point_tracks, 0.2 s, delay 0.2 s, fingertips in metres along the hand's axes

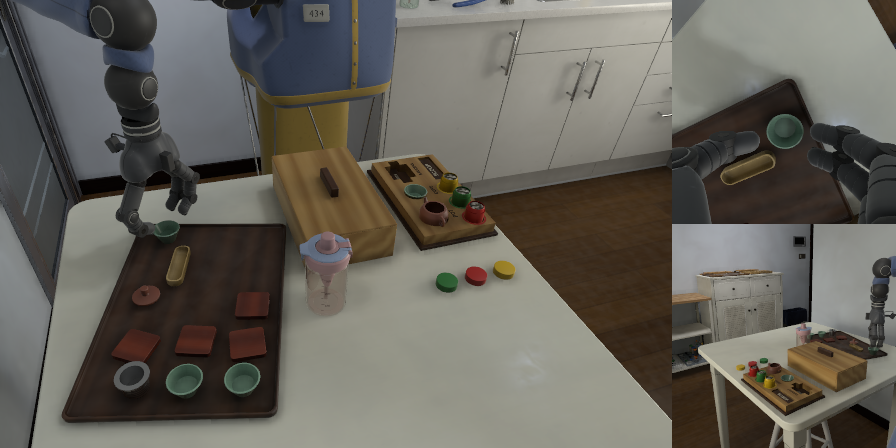R -324 -10 924, -3 78 62, 44 -55 71, 55, tips 0 -39 164, 15 38 166, -15 38 165. Camera 636, 3 -78 -62
0: (149.6, 162.9, 0.849)
1: (148.4, 228.9, 0.897)
2: (176.0, 207.4, 0.951)
3 thumb: (0.000, -0.039, 0.164)
4 index: (0.015, 0.038, 0.166)
5 middle: (-0.015, 0.038, 0.165)

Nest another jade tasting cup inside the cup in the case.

0: (150.7, 165.3, 0.854)
1: (149.5, 230.9, 0.901)
2: (176.8, 209.4, 0.954)
